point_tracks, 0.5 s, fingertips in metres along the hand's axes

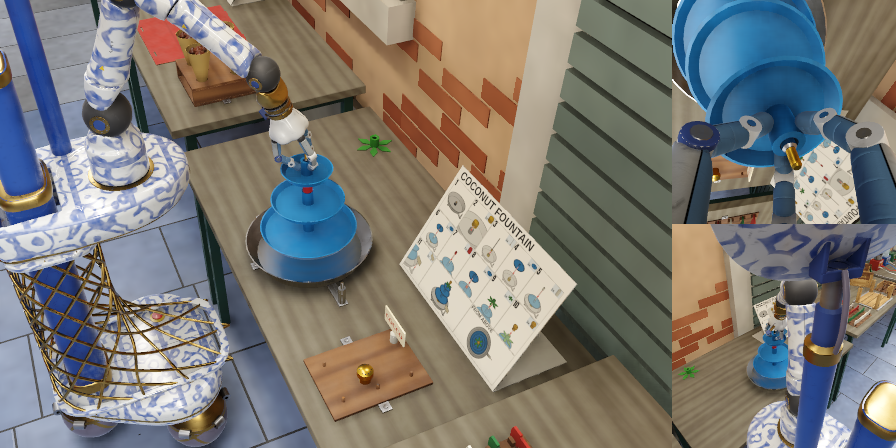R -71 -142 1723, 33 68 66, 93 -35 -10, 23, tips 0 -18 146, 17 9 145, -18 11 145. Base. Camera 2046, 0 -75 -66
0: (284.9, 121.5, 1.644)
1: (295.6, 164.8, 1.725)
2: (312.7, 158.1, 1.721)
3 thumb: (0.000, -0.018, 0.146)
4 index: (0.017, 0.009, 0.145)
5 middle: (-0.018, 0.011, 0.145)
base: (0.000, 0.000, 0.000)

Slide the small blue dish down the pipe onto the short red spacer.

0: (285.5, 130.8, 1.660)
1: (296.5, 173.1, 1.741)
2: (312.7, 166.8, 1.737)
3 thumb: (0.000, -0.019, 0.146)
4 index: (0.017, 0.010, 0.145)
